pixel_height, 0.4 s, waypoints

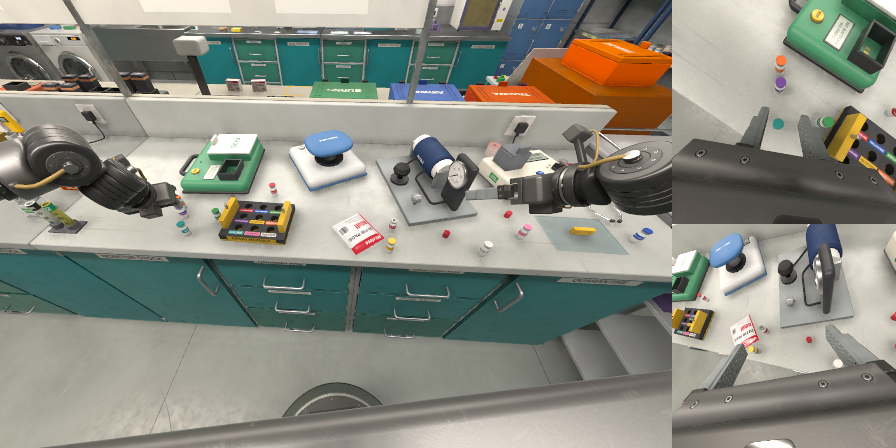R 338 338 382, -33 68 65, 94 15 31, 110. L -461 457 459, -20 82 54, 94 0 34, 42. Base. Camera 578, 0 76 65, 100 0 0

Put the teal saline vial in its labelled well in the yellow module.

R511199196486556489500 L170210104500499499500 B500500500
